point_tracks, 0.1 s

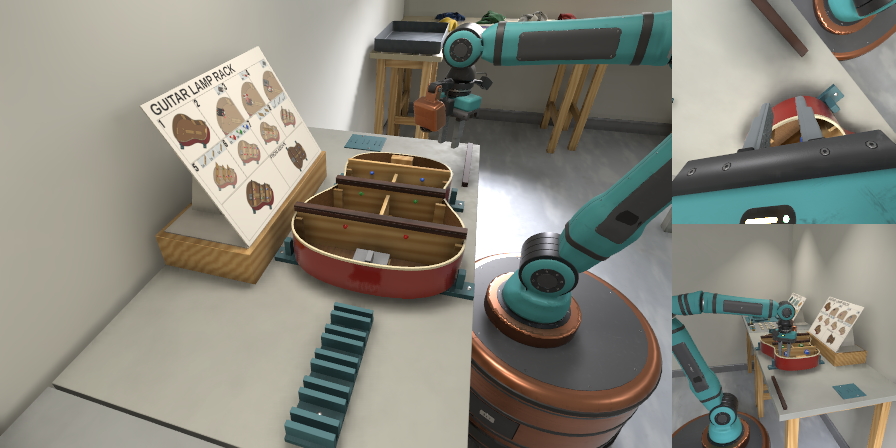R 287 -213 995, 1 81 59, 62 45 -64, 30. Camera 549, -2 -80 -60
0: (455.7, 92.0, 0.924)
1: (439.8, 136.3, 1.011)
2: (455.7, 142.6, 0.979)

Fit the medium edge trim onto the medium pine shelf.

0: (469.2, 87.1, 0.964)
1: (451.6, 130.6, 1.048)
2: (469.8, 135.1, 1.024)
